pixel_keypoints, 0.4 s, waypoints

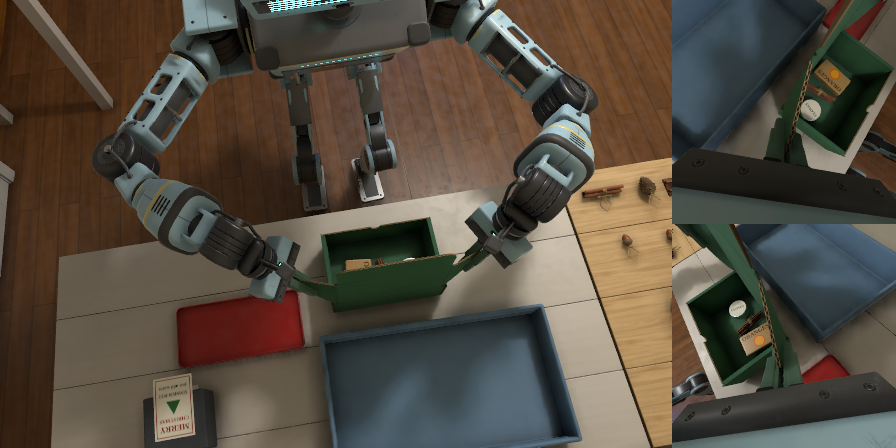R -48 123 976, 65 44 62, -28 90 -34, 3. L 254 75 984, -40 59 70, -56 -76 32, 3. Base. Camera 1104, -4 -36 -93

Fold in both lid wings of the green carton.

R439528514482574505473591505 L652483510616542504629554505 B500500500
